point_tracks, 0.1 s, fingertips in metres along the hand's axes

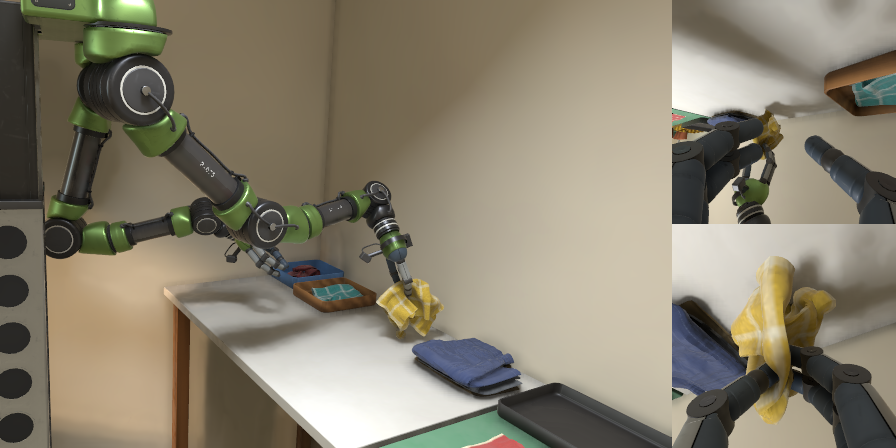R 174 160 1491, 31 91 27, -21 -22 95, 0, tips 0 -8 146, 12 5 147, -12 5 147. L -146 111 1592, 76 64 -3, 20 -19 96, 35, tips 0 26 146, 12 -26 147, -12 -25 146. Base. Camera 1376, 6 -98 -20
0: (391.7, 243.9, 1.458)
1: (406.8, 289.1, 1.481)
2: (404.2, 286.5, 1.500)
3 thumb: (0.000, -0.008, 0.146)
4 index: (0.012, 0.005, 0.147)
5 middle: (-0.012, 0.005, 0.147)
10: (244.9, 235.7, 1.596)
11: (282.4, 262.5, 1.619)
12: (276.4, 267.7, 1.566)
13 thumb: (0.000, 0.026, 0.146)
14 index: (0.012, -0.026, 0.147)
15 middle: (-0.012, -0.025, 0.146)
base: (0.000, 0.000, 0.000)

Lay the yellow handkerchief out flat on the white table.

0: (383.2, 233.8, 1.439)
1: (399.8, 278.3, 1.469)
2: (396.8, 275.6, 1.487)
3 thumb: (0.000, 0.017, 0.132)
4 index: (0.012, -0.015, 0.137)
5 middle: (-0.012, -0.015, 0.137)
10: (244.9, 235.7, 1.596)
11: (282.5, 262.5, 1.618)
12: (276.5, 267.7, 1.566)
14 index: (0.012, -0.025, 0.147)
